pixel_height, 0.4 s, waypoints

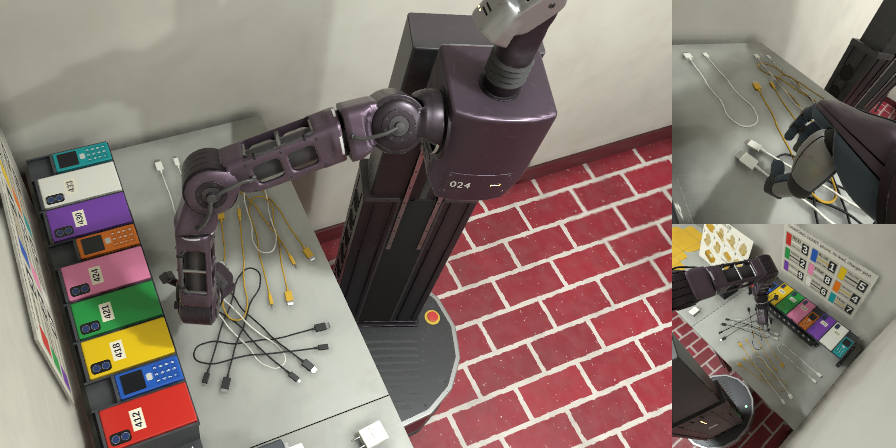R -102 1385 701, -33 91 25, 62 0 79, 17, tips 14 19 90, 14 60 92, 5 37 63, -8 34 55, -18 33 50. Base. Camera 1450, 11 84 53, 99 -12 0

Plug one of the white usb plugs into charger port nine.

R195282030488515489490t501506499i501495499m500500500r500500500l500500500 B500500500
